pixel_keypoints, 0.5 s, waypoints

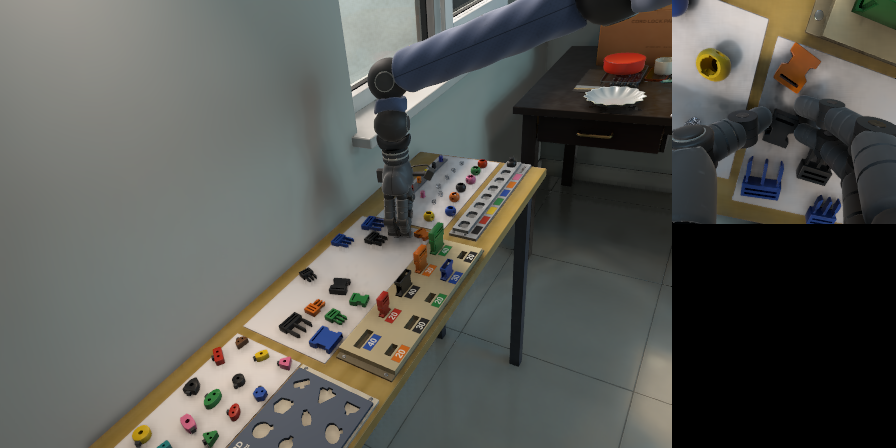R 167 4 1215, 17 84 51, -36 54 -77, 21, tips 0 -23 176, 15 19 177, -15 22 178. Base. Camera 691, -16 -84 -53

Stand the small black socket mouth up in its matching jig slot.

R560432496568493490564502501t500504499i500498500m500496499 B500500500
